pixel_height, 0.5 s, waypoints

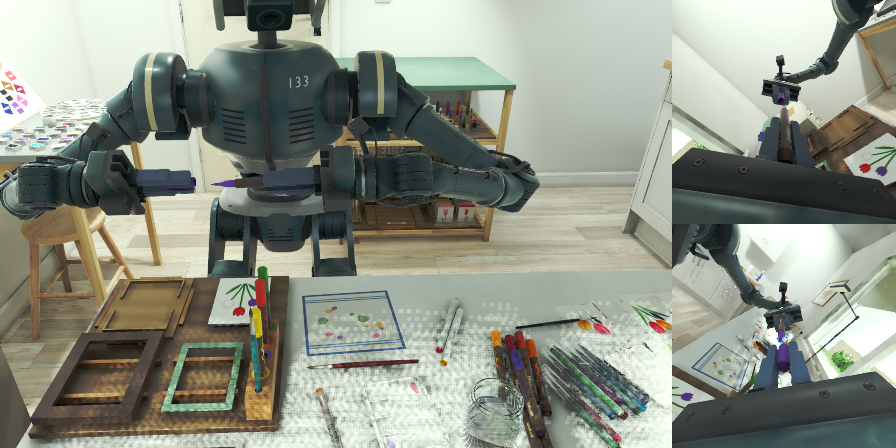R -225 304 691, 100 -2 4, 1 -82 -57, 15. L -94 307 697, -100 4 -3, 2 83 56, 13. Base. Camera 601, 0 48 88, 100 0 0

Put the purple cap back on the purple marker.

R183181296500500500485 L272180296501499503487
